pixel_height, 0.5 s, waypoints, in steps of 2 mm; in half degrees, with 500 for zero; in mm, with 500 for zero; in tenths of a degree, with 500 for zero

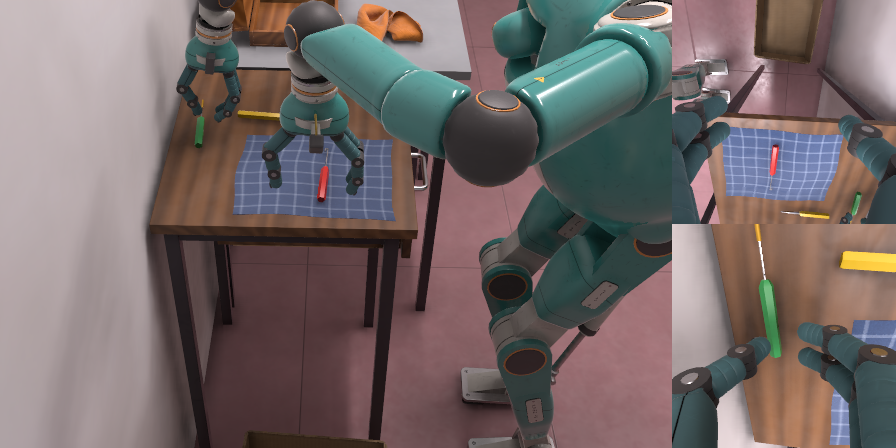R -213 872 1242, -14 99 -1, 99 14 1, 21, tips 0 -20 146, 12 19 147, -12 19 147. L -17 753 906, 0 100 0, -100 0 0, 89, tips 0 54 145, 12 -53 147, -12 -53 147. Base. Camera 1693, 1 68 73, 100 -2 0

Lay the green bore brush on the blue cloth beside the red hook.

R199105409500500502499t500500500i500500500m500500500 L313178470500500500501t500500500i500500500m500500500 B500500500
